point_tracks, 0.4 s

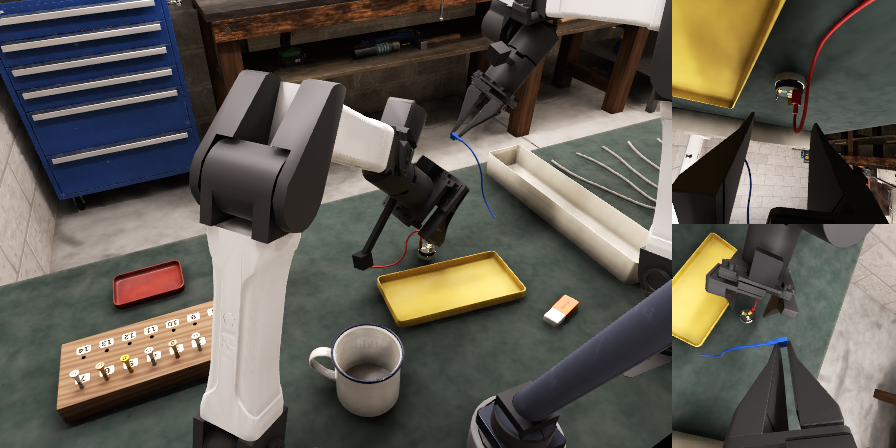R 192 -146 773, -57 75 33, -75 -64 15, 8. L 150 13 816, 61 32 73, -53 -52 67, 56. Camera 1365, -4 -79 -61
0: (510.0, 65.0, 0.733)
1: (464.4, 135.9, 0.771)
2: (450.2, 124.9, 0.775)
10: (386.9, 206.4, 0.729)
11: (410.8, 219.3, 0.842)
12: (440.9, 243.7, 0.790)

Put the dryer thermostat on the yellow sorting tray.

0: (510.0, 65.0, 0.733)
1: (462.3, 134.3, 0.772)
2: (452.3, 126.5, 0.775)
10: (387.3, 219.7, 0.749)
11: (412.2, 234.4, 0.858)
12: (438.1, 254.7, 0.812)
